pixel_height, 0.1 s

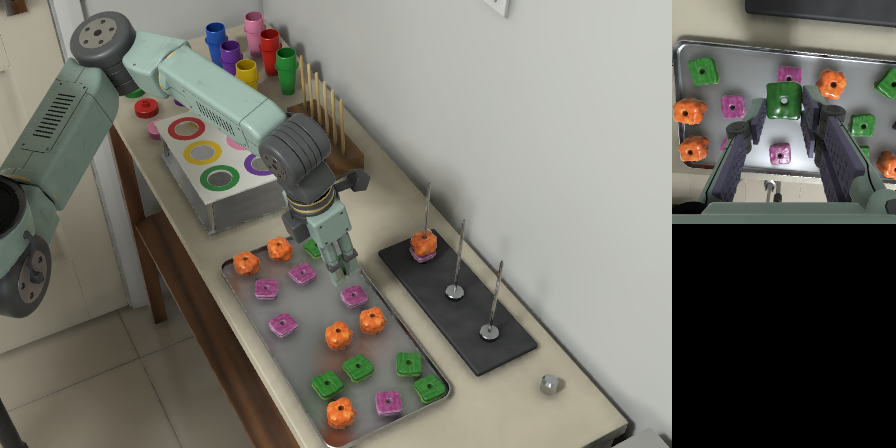R -7 946 884, 20 97 13, 55 0 -84, 34. Base. Camera 1049, 0 70 71, 100 1 0

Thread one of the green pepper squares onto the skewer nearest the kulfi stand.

R359231138500503500497 B500500500
